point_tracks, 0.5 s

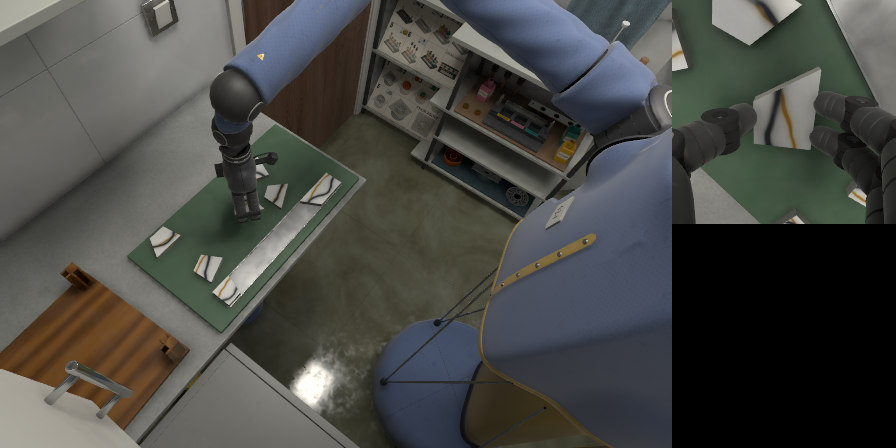R -220 -54 1063, -9 49 87, 28 85 -45, 44, tips 0 -34 176, 15 33 178, -15 33 178. Base. Camera 985, 8 -49 -87
0: (238.9, 170.9, 0.959)
1: (241.5, 189.8, 1.077)
2: (246.5, 211.5, 1.048)
3: (0.000, -0.034, 0.176)
4: (0.015, 0.033, 0.178)
5: (-0.015, 0.033, 0.178)
base: (0.000, 0.000, 0.000)

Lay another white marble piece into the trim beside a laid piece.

0: (296.7, 174.2, 0.984)
1: (289.2, 197.0, 1.095)
2: (303.7, 208.4, 1.082)
3: (0.000, -0.014, 0.170)
4: (0.015, 0.017, 0.174)
5: (-0.015, 0.017, 0.174)
